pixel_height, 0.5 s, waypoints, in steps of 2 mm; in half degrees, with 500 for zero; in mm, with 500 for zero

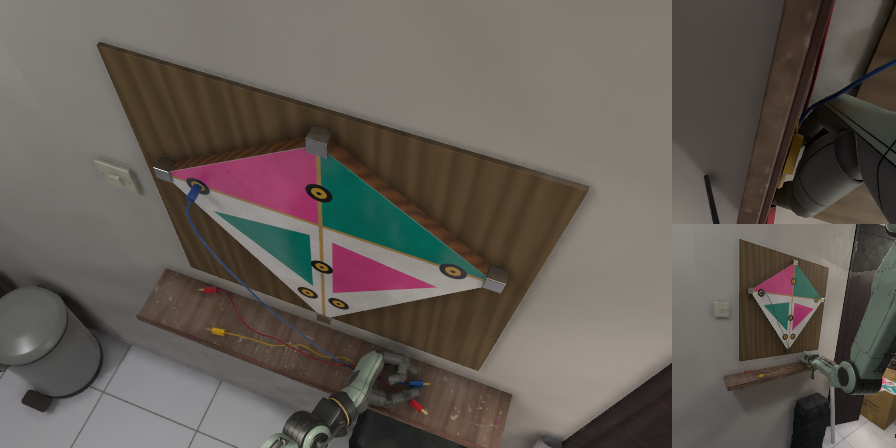R 155 1254 390, 92 39 2, 2 -9 100, 11, tips 18 35 148, 21 78 150, 8 52 89, -13 48 79. Camera 2106, 0 85 52, 100 0 0

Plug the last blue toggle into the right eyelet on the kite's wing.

R410380426500500500501t504499500i500500500m500500500r500501500
